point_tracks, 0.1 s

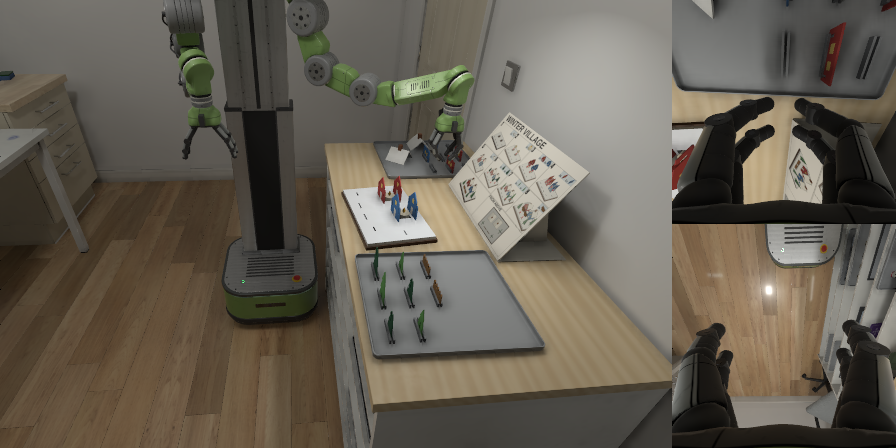R -392 -224 1218, -3 82 57, 99 -4 10, 126, tips 18 -74 147, 18 74 147, -18 74 147, -18 -74 147. L 377 -243 1369, -4 82 57, 99 -4 12, 22, tips 18 19 146, 18 -19 147, -18 -19 146, -18 19 147. Base. Camera 1524, 3 -82 -57
0: (203.3, 113.7, 1.149)
1: (185.5, 151.9, 1.210)
2: (233.5, 150.9, 1.225)
3: (0.018, -0.074, 0.147)
4: (0.018, 0.074, 0.147)
5: (-0.018, 0.074, 0.147)
6: (-0.018, -0.074, 0.147)
10: (449.1, 120.7, 1.301)
11: (447.9, 153.8, 1.372)
12: (436.5, 154.0, 1.367)
13: (0.018, 0.019, 0.146)
14: (0.018, -0.019, 0.147)
15: (-0.018, -0.019, 0.146)
16: (-0.018, 0.019, 0.147)
base: (0.000, 0.000, 0.000)

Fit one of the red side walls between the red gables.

0: (203.3, 113.6, 1.149)
1: (185.4, 151.8, 1.210)
2: (233.5, 150.9, 1.225)
10: (456.6, 120.4, 1.329)
11: (455.5, 152.8, 1.400)
12: (444.2, 153.1, 1.396)
14: (0.018, -0.020, 0.146)
